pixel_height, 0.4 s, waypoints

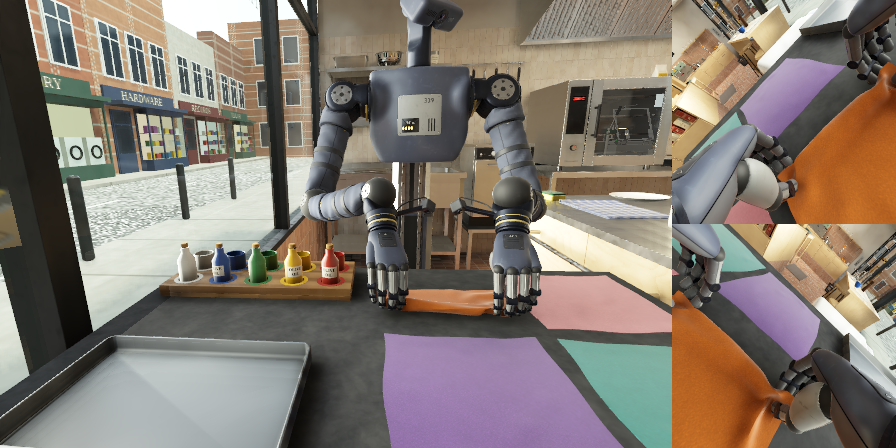R 108 304 626, 0 100 -2, 3 -2 -100, 12, tips 15 34 124, 21 61 125, 4 60 125, -13 60 121, -27 62 109. L 300 303 595, -1 100 -3, 35 3 94, 17, tips 15 -31 125, 21 -63 126, 4 -63 125, -12 -63 122, -27 -66 109. Base. Camera 325, -1 23 97, 100 2 0

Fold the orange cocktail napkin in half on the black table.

R394298021500500500507t500496500i500503500m500504500r500504500l500504500 L499302022500500500513t500507500i500493500m500492500r500492500l500493500
